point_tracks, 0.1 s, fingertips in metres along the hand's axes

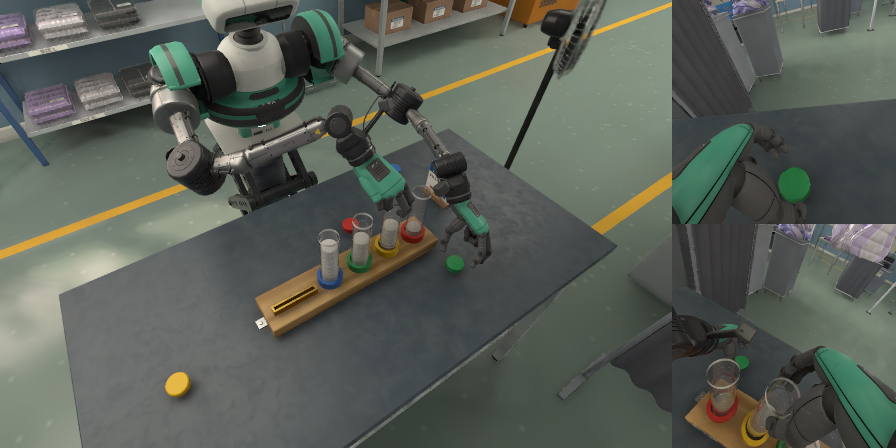R 128 -47 804, 23 49 84, 63 59 -51, 37, tips 15 19 124, 24 71 125, 6 71 125, -10 43 56, -22 42 51. L 307 76 906, -21 85 48, -83 -42 38, 64, tips 15 -7 124, 24 -86 126, 6 -86 125, -9 -40 66, -21 -40 60. Base. Camera 786, 0 -66 -75
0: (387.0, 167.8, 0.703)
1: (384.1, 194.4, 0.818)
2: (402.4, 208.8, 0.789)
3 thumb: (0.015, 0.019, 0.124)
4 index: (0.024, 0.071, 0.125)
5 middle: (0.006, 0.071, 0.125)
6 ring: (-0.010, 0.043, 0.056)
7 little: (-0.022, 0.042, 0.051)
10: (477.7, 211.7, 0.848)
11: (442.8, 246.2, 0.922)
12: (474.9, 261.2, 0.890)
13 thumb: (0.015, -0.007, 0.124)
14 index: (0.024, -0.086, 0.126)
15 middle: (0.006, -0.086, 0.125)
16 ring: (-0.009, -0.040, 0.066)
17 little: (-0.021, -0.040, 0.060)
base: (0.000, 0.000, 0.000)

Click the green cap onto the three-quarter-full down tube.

0: (386.0, 168.9, 0.708)
1: (385.5, 196.9, 0.819)
2: (398.9, 207.5, 0.798)
3 thumb: (0.016, 0.036, 0.121)
4 index: (0.023, 0.062, 0.123)
5 middle: (0.006, 0.064, 0.123)
6 ring: (-0.010, 0.042, 0.056)
10: (476.8, 213.1, 0.852)
11: (442.1, 247.3, 0.926)
12: (474.1, 262.3, 0.895)
16 ring: (-0.010, -0.040, 0.066)
17 little: (-0.022, -0.040, 0.059)
